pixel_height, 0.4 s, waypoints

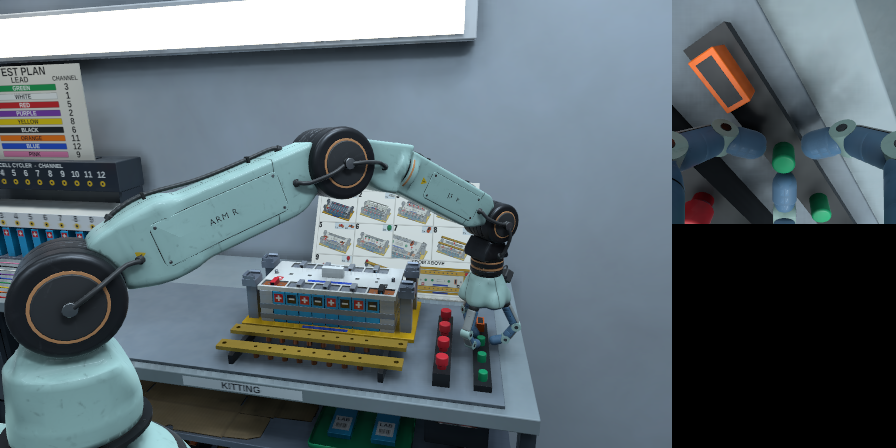R 271 503 851, -1 100 0, 27 0 -96, 29, tips 0 -23 132, 19 11 132, -19 11 132. Base. Camera 526, -1 28 96, 100 3 0

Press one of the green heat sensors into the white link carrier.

R480342023500500500490t500506500i496498500m504497500 B500500500
